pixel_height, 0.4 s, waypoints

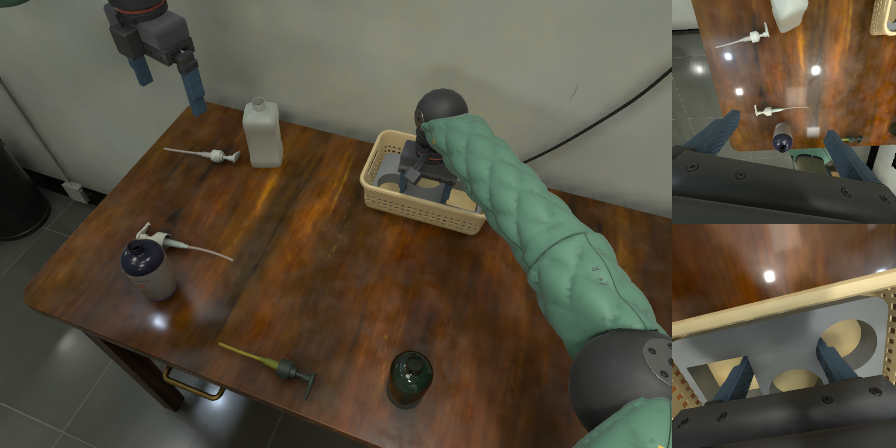R 181 702 610, 1 100 0, -94 1 34, 74. L -245 408 560, 0 100 0, 80 0 -60, 110. Base. Camera 722, 0 79 61, 100 0 0

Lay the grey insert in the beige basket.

R422195020500500500514 L170090314500500500460 B500500500
